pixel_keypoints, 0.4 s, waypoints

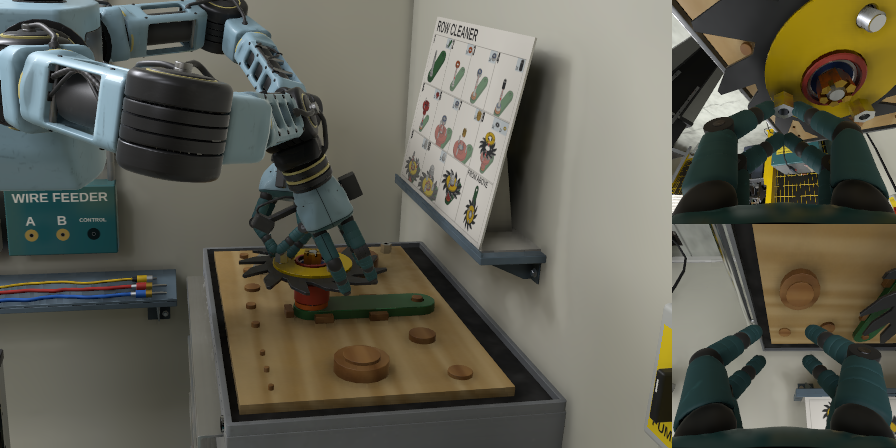R 21 61 1094, 38 85 35, -19 -30 94, 42, tips 19 -29 131, 19 29 131, -19 28 131, -19 -29 131. L -88 39 1302, -10 99 -8, 98 9 -17, 13, tips 18 14 130, 19 -15 131, -19 -5 127, -19 6 127. Base. Camera 563, 4 -95 -30

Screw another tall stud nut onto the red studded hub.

R480450500520579502510557498t500501500i500500500m500500500r500500500 L453423500450537501437535500t500498499i500505498m500500499r500500499 B500500500
